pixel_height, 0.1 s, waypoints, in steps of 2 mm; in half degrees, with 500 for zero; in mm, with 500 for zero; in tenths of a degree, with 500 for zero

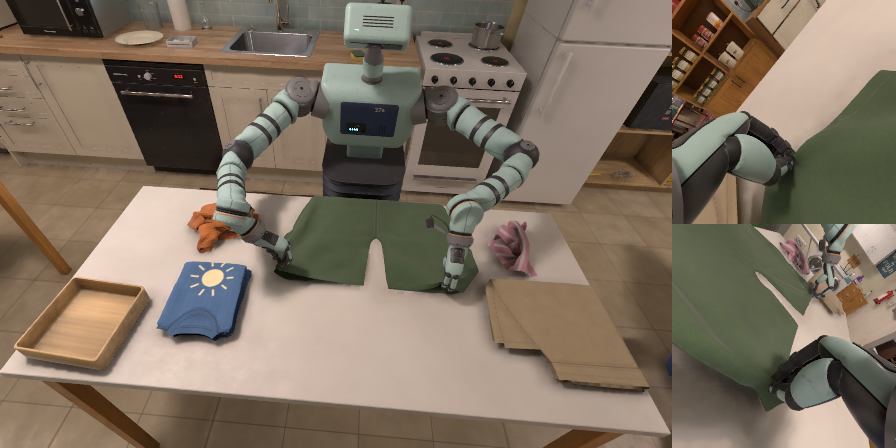R -135 730 605, 0 100 0, 99 0 -15, 0, tips 15 36 103, 18 48 106, 5 46 105. L 314 760 561, 0 100 0, 14 0 99, 0, tips 11 -41 101, 17 -46 105, 4 -47 104. Base. Camera 1610, 2 70 72, 100 -2 0

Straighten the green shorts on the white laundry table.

R277263438496502500500t503528484i499477488m498490495 L444284425500500500500t506478487i499519489m501510495 B501500500
